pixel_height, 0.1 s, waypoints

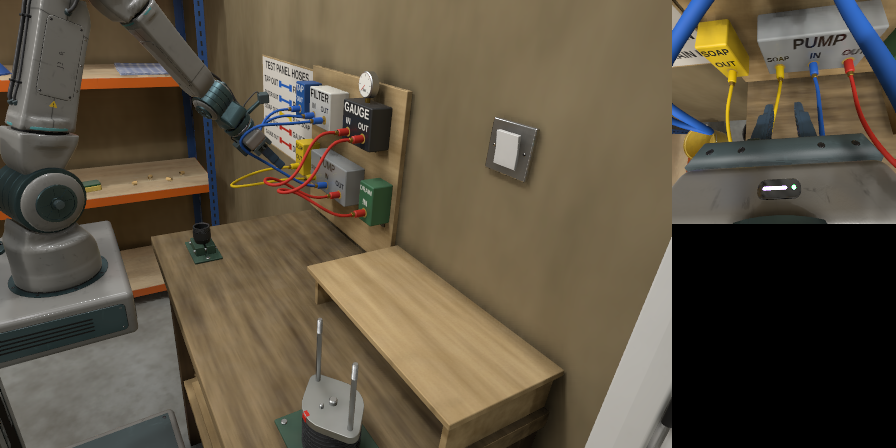R -137 357 1106, 59 73 36, 49 3 -87, 29. Camera 582, 2 43 90, 100 -5 0

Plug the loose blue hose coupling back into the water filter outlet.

R272158231501502499500
